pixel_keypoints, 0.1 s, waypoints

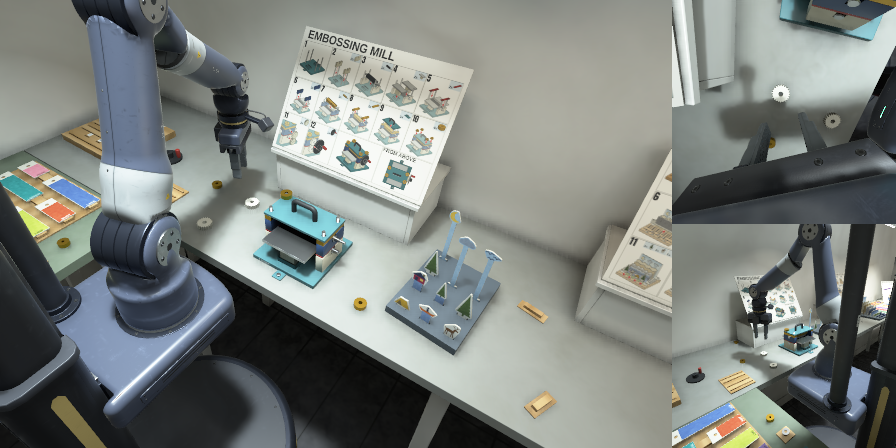R -238 -140 1036, -4 75 66, -8 65 -75, 42. Base. Camera 702, 5 -75 -66

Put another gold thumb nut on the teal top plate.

R379354564385405558387425563 B500500500
